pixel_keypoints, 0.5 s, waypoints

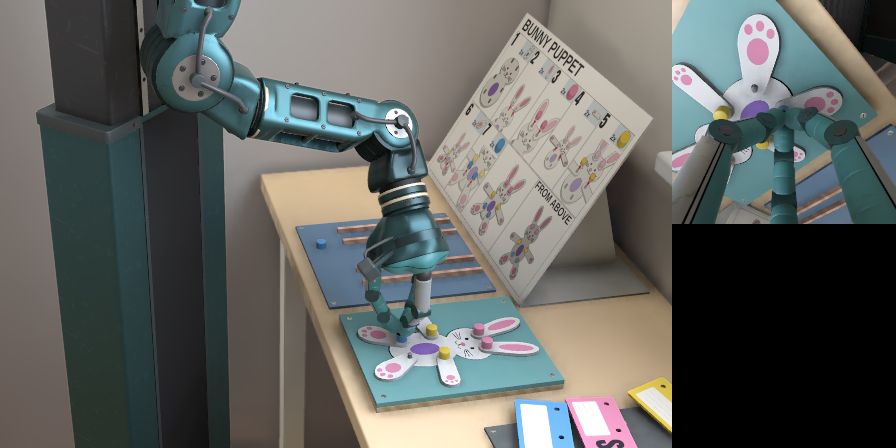R 84 123 1412, -3 88 48, -44 -44 78, 0, tips 0 -8 154, 7 4 154, -8 5 154. Base. Camera 831, 3 -87 -48

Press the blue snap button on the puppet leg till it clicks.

R570537506572671500556646511t500527482i468481472m532482474 B500500500
